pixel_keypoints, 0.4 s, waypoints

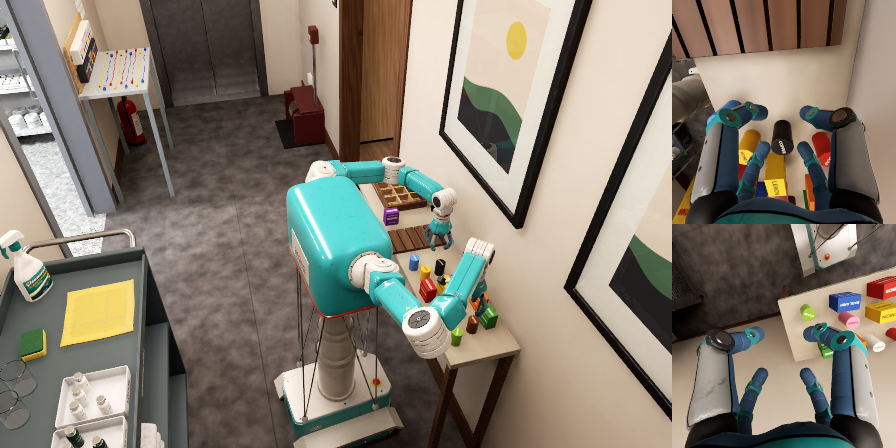R 385 241 1488, 1 77 64, 72 -46 53, 59, tips 0 -36 123, 36 0 123, 0 36 123, -36 0 123. L 392 75 1944, 2 77 64, 58 -53 62, 50, tips 0 32 123, 32 0 123, 0 -32 124, -32 0 123. Base. Camera 2276, -1 -76 -65

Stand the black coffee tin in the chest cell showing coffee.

R635578500620632498637608502t500501500i500500500m500500500r500500500 L608511479608538482599556478t500500500i500500500m500500500r500500500 B500500500
